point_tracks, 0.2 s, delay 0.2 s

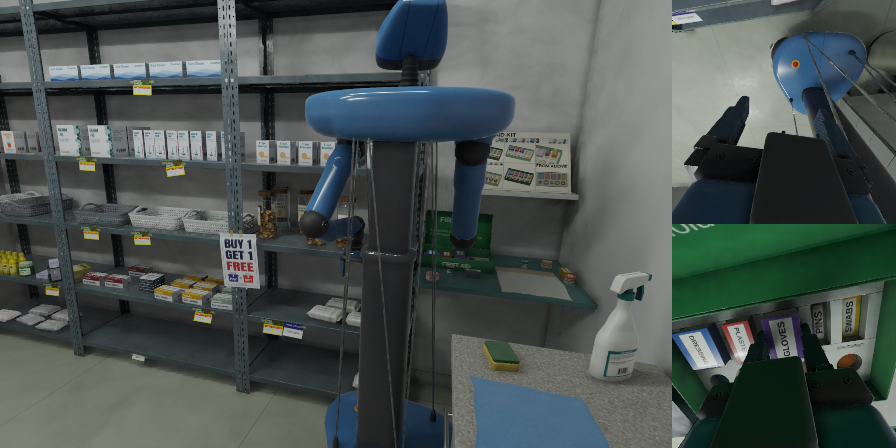R 605 143 1830, 4 92 38, 96 7 -27, 46. L 76 220 1589, -2 97 23, 84 14 -53, 94. Base. Camera 594, 2 -97 -23
0: (461.4, 229.8, 1.784)
1: (452.1, 251.7, 1.839)
2: (466.2, 253.0, 1.821)
10: (353.7, 247.8, 1.562)
11: (364.7, 278.0, 1.559)
12: (341.5, 272.2, 1.619)
base: (0.000, 0.000, 0.000)

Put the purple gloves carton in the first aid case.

0: (461.4, 232.0, 1.786)
1: (452.3, 253.8, 1.840)
2: (465.8, 255.0, 1.824)
